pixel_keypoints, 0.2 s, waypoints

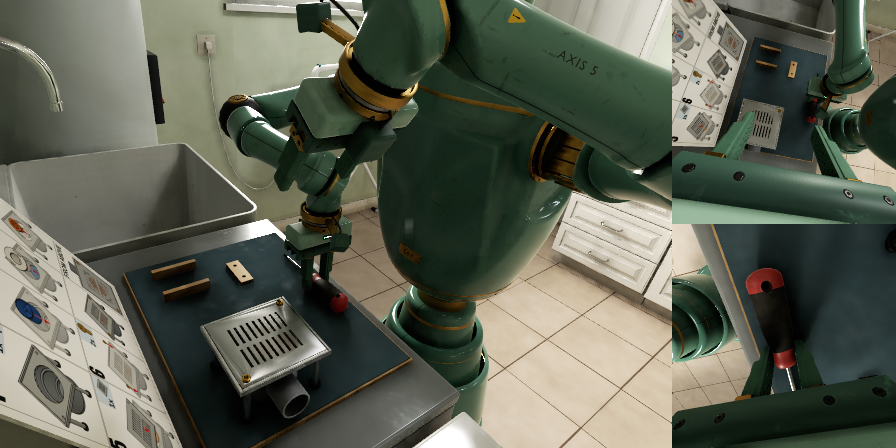R -38 104 788, -9 87 48, -81 22 -55, 27. L -22 -58 471, -40 48 78, 80 -22 55, 70. Base. Camera 499, 8 -87 -48

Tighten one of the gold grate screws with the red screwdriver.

R485444453486534448476539465 L528305500512412500445431501 B500500500
